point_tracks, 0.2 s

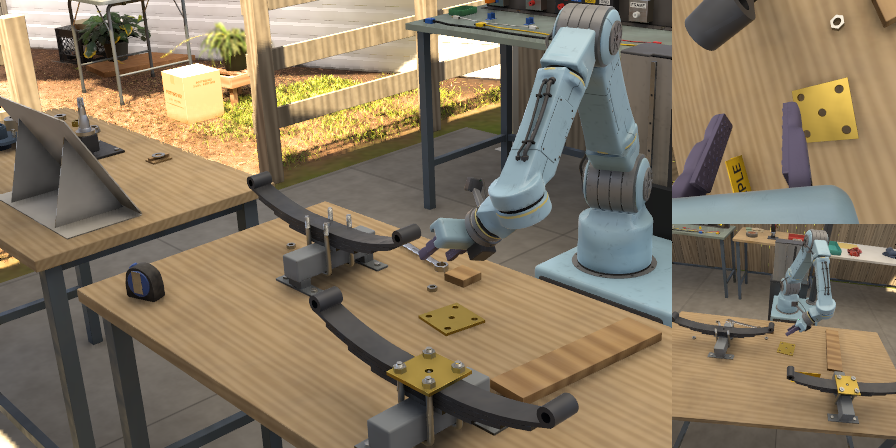R 194 51 1705, -48 47 74, 85 5 52, 46. Camera 824, -7 -93 -37
0: (491.1, 219.6, 1.616)
1: (433.3, 252.2, 1.688)
2: (464.1, 253.6, 1.722)

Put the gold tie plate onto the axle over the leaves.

0: (491.4, 249.4, 1.636)
1: (434.3, 280.6, 1.707)
2: (464.8, 281.5, 1.742)
